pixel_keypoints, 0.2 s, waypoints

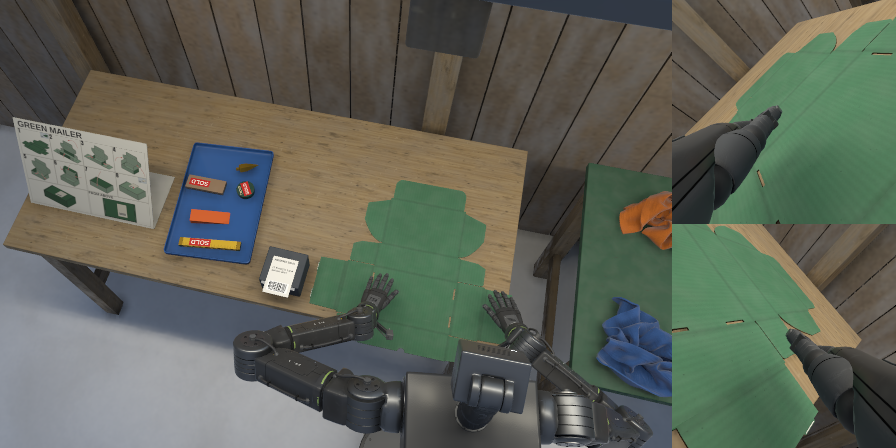R 455 282 1789, 0 35 94, -12 -93 35, 23, tips 47 87 62, 22 118 85, 4 129 86, -15 122 82, -33 101 74. L 125 236 1820, 9 35 93, -36 89 -30, 24, tips 47 -87 63, 22 -119 83, 3 -129 85, -14 -122 82, -34 -104 71. Base. Camera 2594, -2 -43 -90

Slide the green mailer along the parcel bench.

R643646499636669501630643500t499499501i500502497m500500500r501499501l500502498 L532617501533638503539622500t500500500i500498497m500500500r500500500l501500500 B500500500
